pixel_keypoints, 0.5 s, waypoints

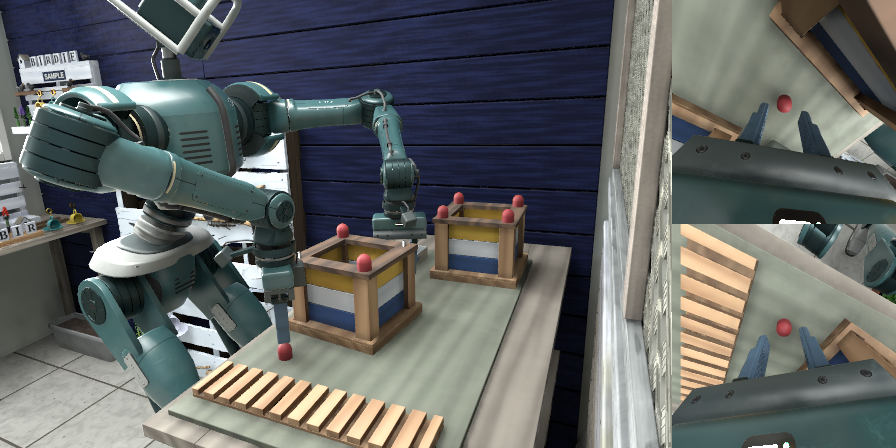R -91 177 829, 6 96 27, -16 -25 95, 43. L 141 97 1068, 7 96 27, -99 3 13, 43. Base. Camera 451, -6 -96 -27

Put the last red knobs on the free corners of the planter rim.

R441587511 L563510510 B500500500
